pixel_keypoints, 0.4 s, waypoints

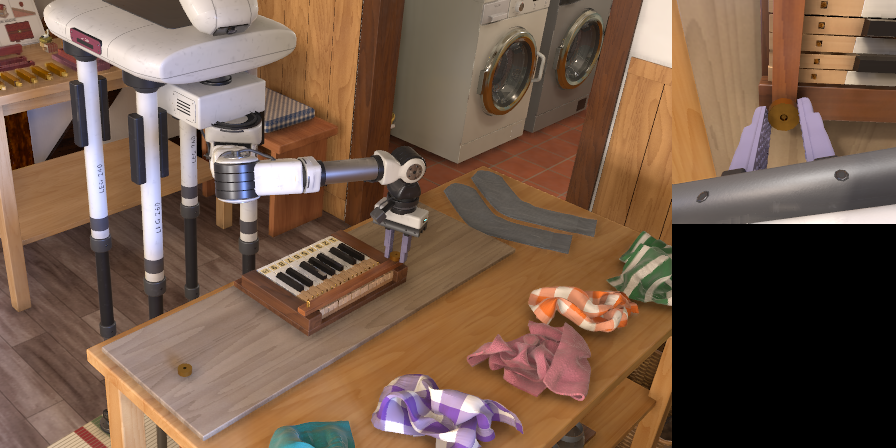R 136 68 1827, -7 86 50, -87 -29 39, 26. Base. Camera 1043, 7 -86 -50

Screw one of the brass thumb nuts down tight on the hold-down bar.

R564474499566548498551537500 B500500500
